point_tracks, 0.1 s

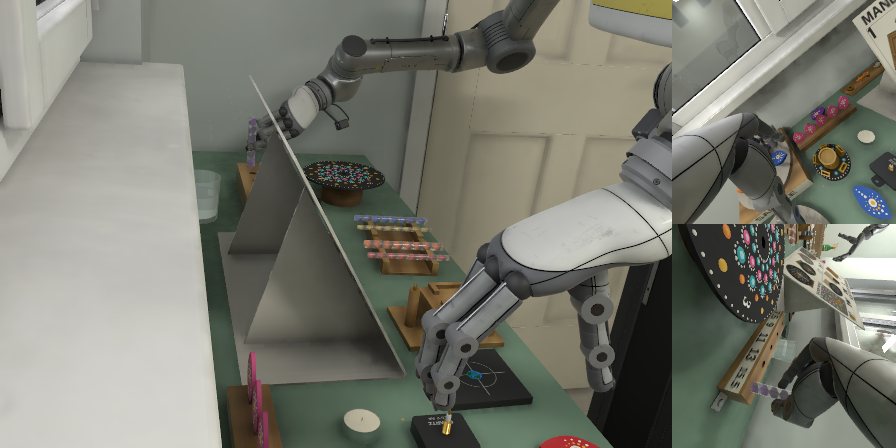R -160 -158 1321, -89 42 15, 2 37 -93, 7, tips 16 34 134, 18 66 136, 7 49 68, -11 46 61. L 127 102 477, -9 92 38, 98 2 18, 104, tips 9 10 133, 25 -112 135, 6 -113 135, -11 -113 131. Base. Camera 463, 9 -92 -38
0: (307.4, 114.3, 1.302)
1: (253.5, 140.2, 1.334)
2: (252.1, 143.8, 1.308)
3: (0.016, 0.034, 0.134)
4: (0.018, 0.066, 0.136)
5: (0.007, 0.049, 0.068)
6: (-0.011, 0.046, 0.061)
10: (552.9, 210.4, 0.431)
11: (596.9, 367.2, 0.488)
12: (432.0, 370.0, 0.466)
13: (0.009, 0.010, 0.133)
14: (0.025, -0.112, 0.135)
15: (0.006, -0.113, 0.135)
16: (-0.011, -0.113, 0.131)
base: (0.000, 0.000, 0.000)

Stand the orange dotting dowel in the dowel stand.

0: (307.4, 114.2, 1.302)
1: (253.4, 140.0, 1.334)
2: (252.0, 143.8, 1.307)
3: (0.016, 0.033, 0.134)
4: (0.017, 0.068, 0.136)
5: (0.007, 0.049, 0.070)
6: (-0.011, 0.045, 0.064)
10: (552.9, 210.3, 0.431)
11: (596.7, 367.2, 0.488)
12: (431.8, 369.8, 0.466)
